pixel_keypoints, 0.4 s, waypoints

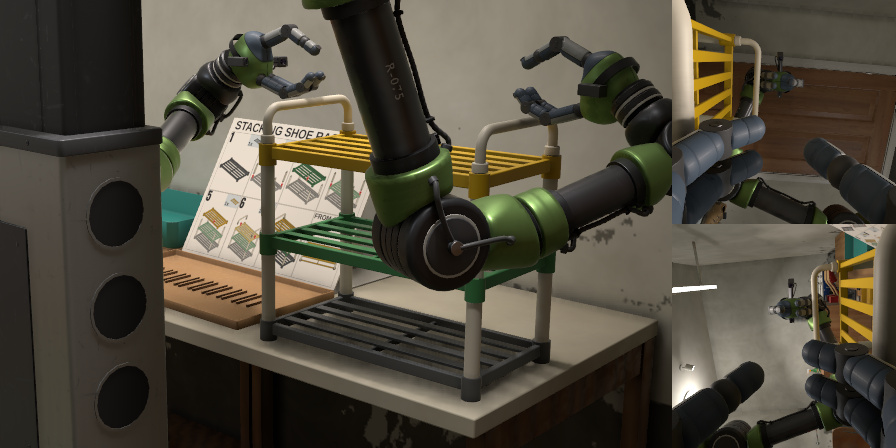R 258 -191 1388, -70 -19 69, -3 97 25, 23, tips 0 -21 146, 12 19 147, -12 20 147. L -38 -248 1623, 83 13 -54, 0 -97 -23, 24, tips 0 21 145, 12 -20 147, -12 -20 146. Base. Camera 541, 1 -97 -22

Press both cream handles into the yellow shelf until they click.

R707263539642227544640279544t500500500i500500500m500500500 L456240463526224471525264471t500500500i500500500m500500500 B500500500
